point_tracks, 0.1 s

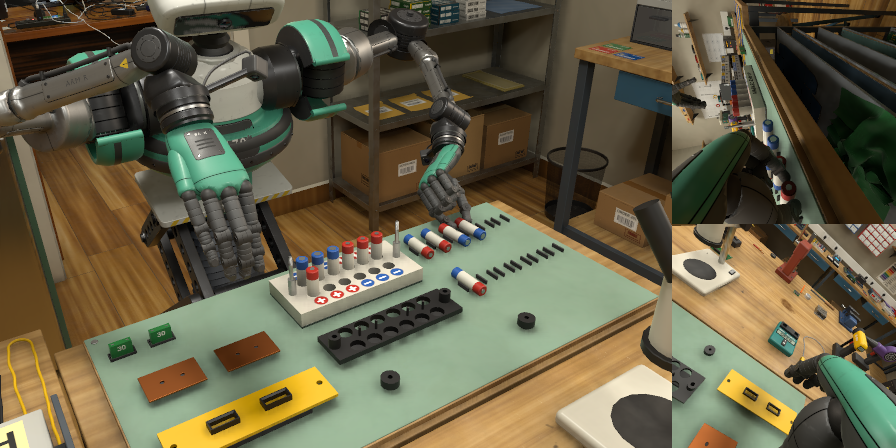R -121 19 763, 3 87 49, 52 40 -75, 96, tips 15 -12 123, 21 106 124, 4 106 125, -13 107 122, -28 104 102. L 219 -6 1178, 46 84 -27, 82 -30 48, 10, tips 15 -28 124, 15 -64 125, 6 -44 74, -10 -40 66, -22 -39 59. Base. Camera 1475, -3 -87 -49
0: (219.6, 143.0, 0.705)
1: (212.2, 219.5, 0.807)
2: (252.2, 261.9, 0.719)
3: (0.015, -0.012, 0.123)
4: (0.021, 0.106, 0.124)
5: (0.004, 0.106, 0.125)
6: (-0.013, 0.107, 0.122)
7: (-0.028, 0.104, 0.102)
10: (423.5, 164.6, 1.210)
11: (463.2, 217.0, 1.185)
12: (450.8, 221.9, 1.170)
13: (0.015, -0.028, 0.124)
14: (0.015, -0.064, 0.125)
15: (0.006, -0.044, 0.074)
16: (-0.010, -0.040, 0.066)
17: (-0.022, -0.039, 0.059)
base: (0.000, 0.000, 0.000)

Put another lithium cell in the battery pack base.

0: (219.5, 143.1, 0.704)
1: (212.2, 219.6, 0.806)
2: (252.1, 262.0, 0.719)
10: (423.4, 164.8, 1.210)
11: (463.1, 217.2, 1.184)
12: (450.9, 222.1, 1.170)
13: (0.015, -0.029, 0.124)
14: (0.015, -0.063, 0.125)
